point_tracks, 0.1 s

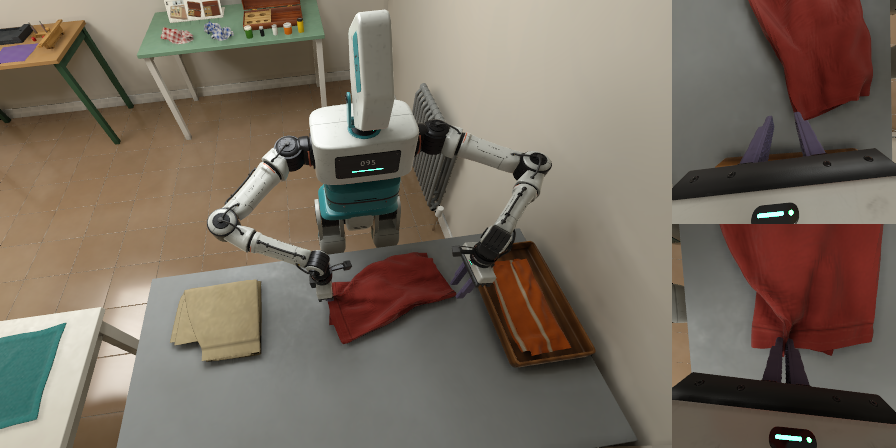R -22 261 1175, 13 56 82, 9 81 -57, 6. L 399 211 1066, -12 66 74, -13 -75 64, 39. Base. Camera 1143, -4 -57 -82
0: (323.9, 281.5, 1.077)
1: (328.7, 291.9, 1.183)
2: (329.3, 298.8, 1.168)
10: (472.7, 267.1, 0.977)
11: (453.6, 279.7, 1.085)
12: (460.3, 295.5, 1.047)
base: (0.000, 0.000, 0.000)

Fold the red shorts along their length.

0: (324.2, 279.9, 1.055)
1: (329.0, 290.6, 1.160)
2: (329.7, 297.8, 1.145)
10: (472.7, 267.0, 0.977)
11: (453.6, 279.7, 1.085)
12: (460.3, 295.5, 1.047)
